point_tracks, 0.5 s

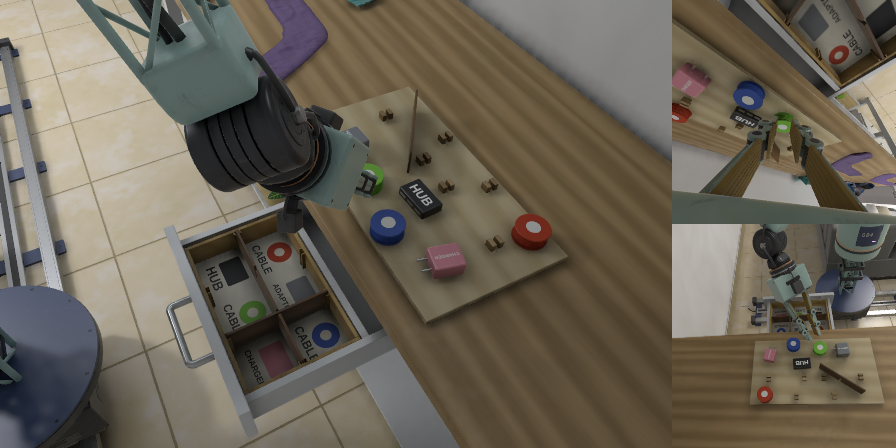R 25 -67 784, 30 4 95, -88 -37 29, 26. Base. Camera 755, 0 -63 -78
0: (326.5, 167.8, 0.670)
1: (365.4, 184.1, 0.778)
2: (338.3, 173.5, 0.791)
base: (0.000, 0.000, 0.000)

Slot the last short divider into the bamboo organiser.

0: (397.8, 107.0, 0.693)
1: (413.7, 123.8, 0.809)
2: (384.5, 119.7, 0.815)
